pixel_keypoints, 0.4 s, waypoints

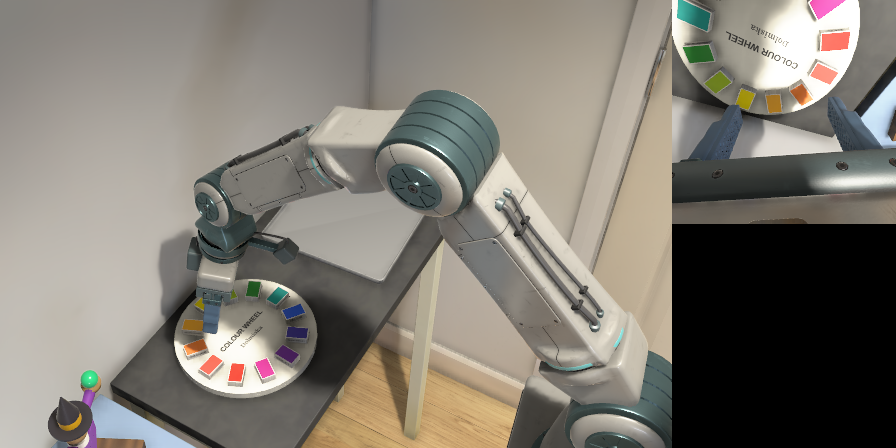R -173 111 1252, -17 67 72, -9 72 -69, 80. Base. Camera 1086, 0 -70 -72

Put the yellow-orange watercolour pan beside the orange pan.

R411533476409573480396660476 B500500500
